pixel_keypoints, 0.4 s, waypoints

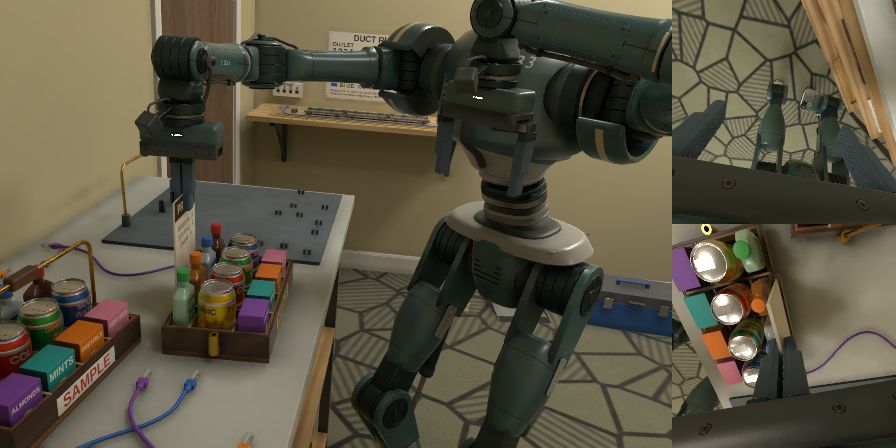R -229 -34 901, -6 93 35, -100 -8 3, 2. L 193 -67 818, -6 93 35, -66 -30 68, 110. Base. Camera 1304, 6 -93 -35

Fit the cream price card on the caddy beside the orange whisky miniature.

R346356504356475504339472504 L652293500 B500500500
